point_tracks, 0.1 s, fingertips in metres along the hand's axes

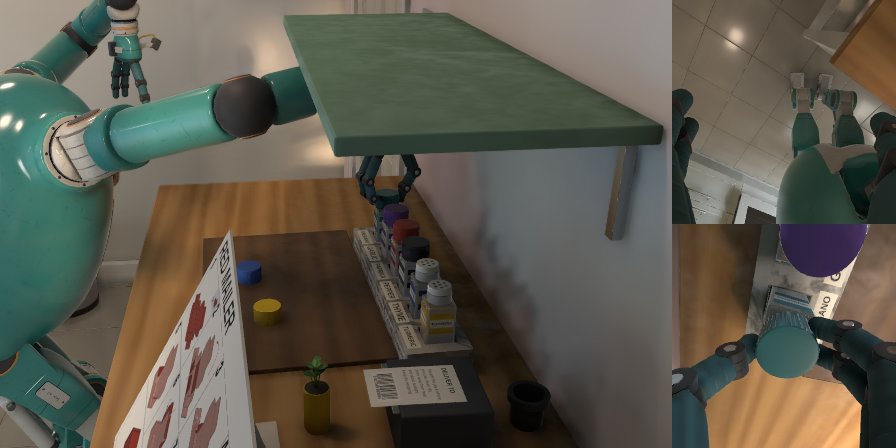R 96 -51 1371, -1 92 40, -90 16 -40, 33, tips 0 -24 145, 12 25 146, -12 26 146. L -475 -295 1749, 0 92 40, 61 32 -73, 126, tips 0 75 145, 12 -74 147, -12 -74 147. Base. Camera 617, 0 -92 -40
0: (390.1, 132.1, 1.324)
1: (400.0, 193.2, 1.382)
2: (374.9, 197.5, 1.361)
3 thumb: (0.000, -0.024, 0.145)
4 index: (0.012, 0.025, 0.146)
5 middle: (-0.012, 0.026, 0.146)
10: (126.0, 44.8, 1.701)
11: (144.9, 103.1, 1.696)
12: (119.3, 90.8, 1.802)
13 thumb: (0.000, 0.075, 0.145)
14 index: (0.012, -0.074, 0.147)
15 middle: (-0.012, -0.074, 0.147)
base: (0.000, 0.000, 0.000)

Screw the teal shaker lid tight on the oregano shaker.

0: (390.0, 131.6, 1.323)
1: (398.0, 195.1, 1.370)
2: (377.1, 194.6, 1.371)
3 thumb: (0.000, 0.007, 0.130)
4 index: (0.012, -0.002, 0.136)
5 middle: (-0.012, -0.001, 0.136)
10: (125.8, 44.7, 1.700)
11: (144.7, 103.0, 1.695)
12: (119.1, 90.7, 1.802)
